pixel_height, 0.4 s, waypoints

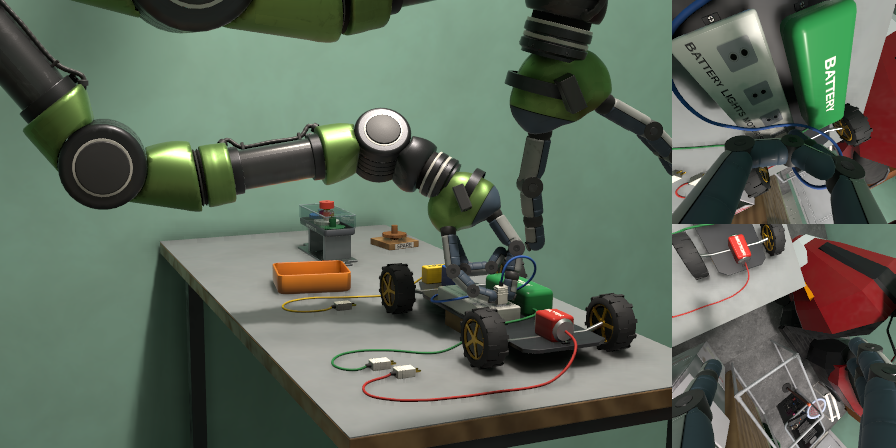R 251 141 864, 44 89 12, 89 -45 3, 126, tips 0 -75 146, 12 74 147, -12 74 147. L 198 295 1121, 34 87 -35, 93 -37 -1, 0, tips 0 12 148, 12 22 98, -12 -11 145. Camera 359, 0 19 98, 100 0 0

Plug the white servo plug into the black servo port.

R605199218 L497288064500500502500t500491497i500499500m500515494
